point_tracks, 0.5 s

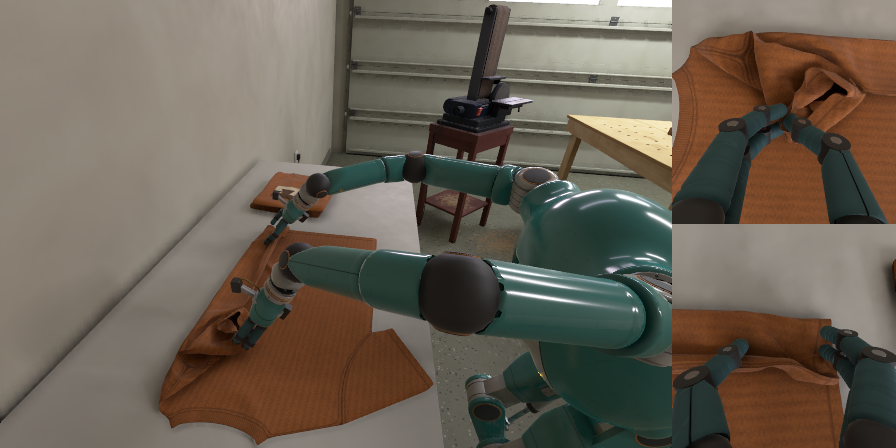R -203 25 1144, -65 57 50, 14 -55 82, 80, tips 0 -49 146, 12 48 147, -12 48 147. L -191 232 740, -54 70 46, 14 -47 87, 0, tips 0 6 146, 12 -5 147, -12 -5 147. Base. Camera 622, 4 -87 -49
0: (293.8, 208.4, 1.084)
1: (266.9, 239.9, 1.103)
2: (276.0, 222.1, 1.185)
3: (0.000, -0.049, 0.146)
4: (0.012, 0.048, 0.147)
5: (-0.012, 0.048, 0.147)
10: (269.5, 300.4, 0.684)
11: (244.6, 331.7, 0.748)
12: (241.1, 338.8, 0.731)
13: (0.000, 0.006, 0.146)
14: (0.012, -0.005, 0.147)
15: (-0.012, -0.005, 0.147)
base: (0.000, 0.000, 0.000)

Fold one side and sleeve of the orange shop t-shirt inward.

0: (299.5, 210.1, 1.084)
1: (272.5, 241.5, 1.103)
2: (281.4, 223.6, 1.185)
3: (0.000, -0.050, 0.146)
4: (0.012, 0.049, 0.147)
5: (-0.012, 0.048, 0.146)
10: (284.5, 305.8, 0.679)
11: (252.9, 333.7, 0.741)
12: (249.6, 341.0, 0.724)
13: (0.000, -0.025, 0.126)
14: (0.012, 0.018, 0.134)
15: (-0.012, 0.020, 0.133)
